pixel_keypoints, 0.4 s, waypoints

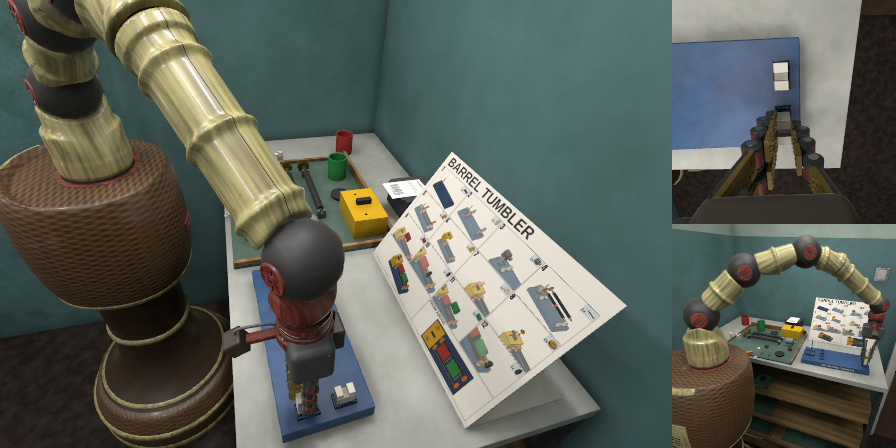R -44 254 525, -4 79 61, 30 60 -74, 15. Base. Camera 604, 4 -78 -62

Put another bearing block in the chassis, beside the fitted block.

R468685503466742497471767508
